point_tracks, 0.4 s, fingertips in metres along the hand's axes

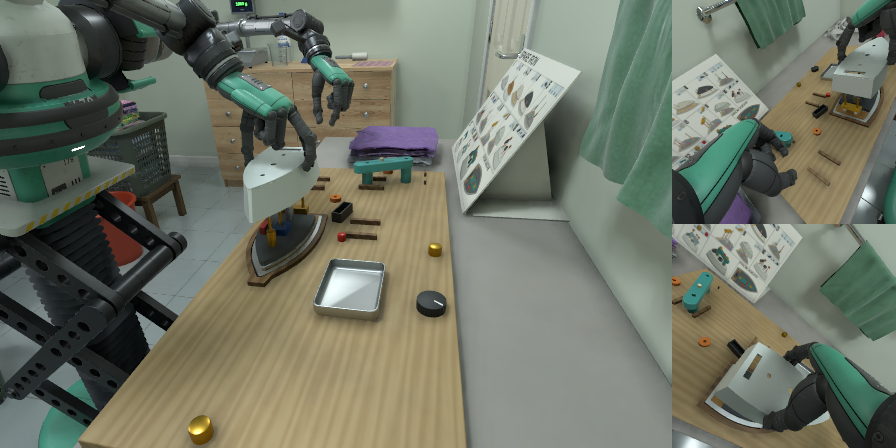R -94 -102 614, 4 89 46, 97 6 -21, 83, tips 15 -1 125, 23 98 125, 6 97 125, -10 43 56, -22 41 51. L -22 -235 864, -12 95 29, -74 -28 61, 12, tips 15 -28 125, 16 -65 125, 7 -44 74, -10 -40 66, -21 -39 59. Base. Camera 364, -4 -88 -48
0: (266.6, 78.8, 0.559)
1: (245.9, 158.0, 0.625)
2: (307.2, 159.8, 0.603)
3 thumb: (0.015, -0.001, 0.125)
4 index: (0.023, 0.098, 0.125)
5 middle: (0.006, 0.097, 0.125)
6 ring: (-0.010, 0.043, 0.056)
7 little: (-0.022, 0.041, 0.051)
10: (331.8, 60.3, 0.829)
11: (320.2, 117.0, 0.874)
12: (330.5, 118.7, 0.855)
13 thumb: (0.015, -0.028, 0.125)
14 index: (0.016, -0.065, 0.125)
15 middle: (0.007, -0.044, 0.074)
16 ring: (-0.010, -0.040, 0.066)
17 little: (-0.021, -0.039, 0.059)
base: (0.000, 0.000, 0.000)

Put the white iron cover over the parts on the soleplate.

0: (266.7, 83.2, 0.562)
1: (250.4, 161.8, 0.626)
2: (302.7, 163.4, 0.607)
3 thumb: (0.017, 0.039, 0.121)
4 index: (0.022, 0.076, 0.127)
5 middle: (0.006, 0.078, 0.124)
6 ring: (-0.010, 0.042, 0.056)
7 little: (-0.021, 0.041, 0.051)
10: (331.7, 60.2, 0.829)
11: (320.1, 117.0, 0.874)
12: (330.4, 118.7, 0.855)
13 thumb: (0.016, -0.028, 0.124)
14 index: (0.015, -0.065, 0.125)
15 middle: (0.006, -0.044, 0.074)
17 little: (-0.021, -0.040, 0.060)
